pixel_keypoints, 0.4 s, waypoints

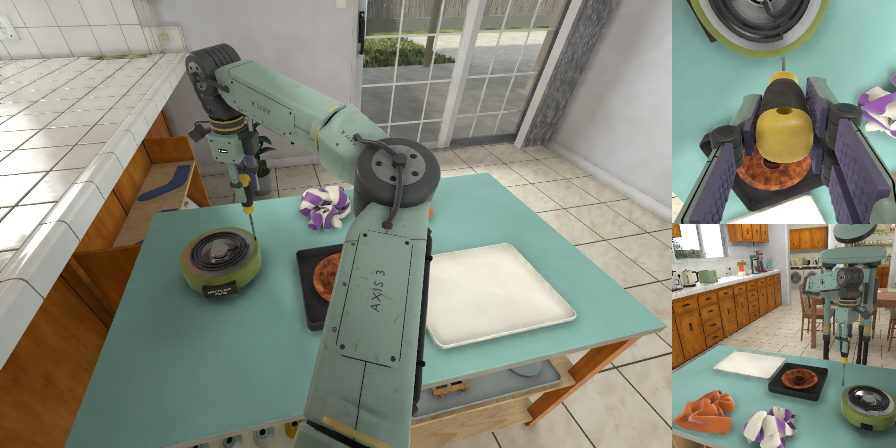R -202 -78 672, -2 70 71, 19 -69 69, 31. Base. Head -22 40. Camera 642, 0 -77 -64

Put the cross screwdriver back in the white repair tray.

R475386476473457510477448475 B500500500
